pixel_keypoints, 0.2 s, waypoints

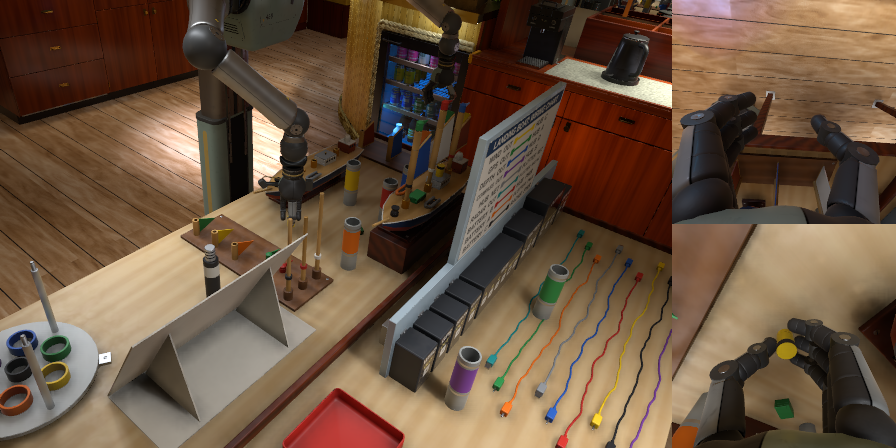R -133 -16 1513, -8 82 57, -11 -58 81, 17, tips 0 -16 144, 23 13 145, 0 19 147, -23 13 146. L 413 -492 2067, -5 79 61, 78 42 -47, 63, tips 0 41 145, 23 -40 146, 0 -40 147, -23 -39 146. Base. Camera 1726, 7 -82 -57

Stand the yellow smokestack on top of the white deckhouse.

R456434497455490501454483493t500505498i500498500m500491497r500500500 L606275500610323499591312501t500501500i500500500m500500500r500500500 B500500500
